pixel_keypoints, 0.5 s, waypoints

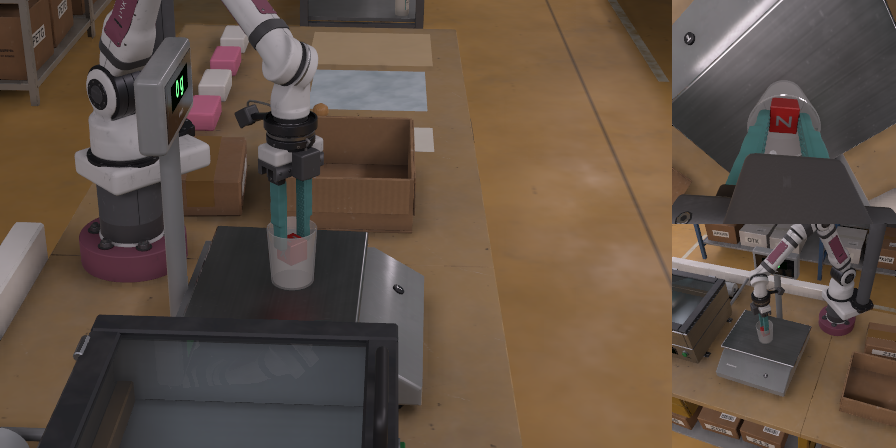R -59 16 1510, -1 89 45, -74 30 -61, 29. Camera 1726, 1 -89 -45

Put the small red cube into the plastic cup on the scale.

R454393500473505503437527497
